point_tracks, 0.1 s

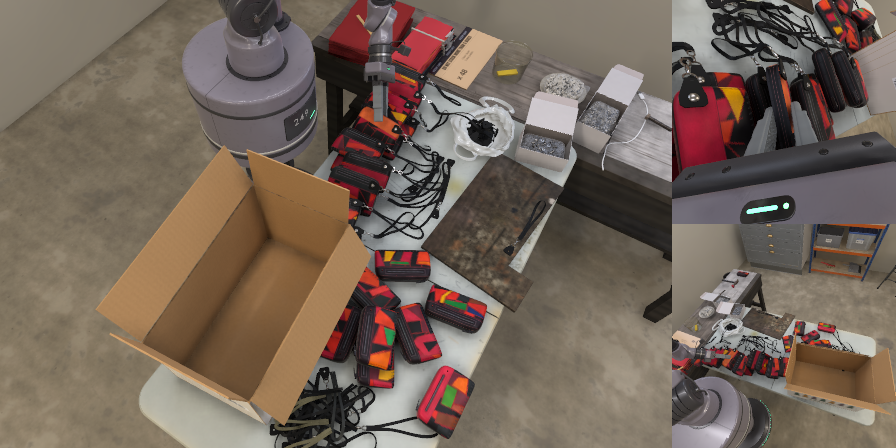R 125 -299 1395, 2 98 18, -46 17 -87, 22. Camera 1127, -1 -51 -86
0: (379.5, 72.2, 1.374)
1: (382.4, 116.7, 1.413)
2: (376.8, 116.3, 1.377)

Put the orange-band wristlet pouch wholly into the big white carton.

0: (382.6, 65.7, 1.365)
1: (385.3, 110.6, 1.404)
2: (380.0, 110.1, 1.369)
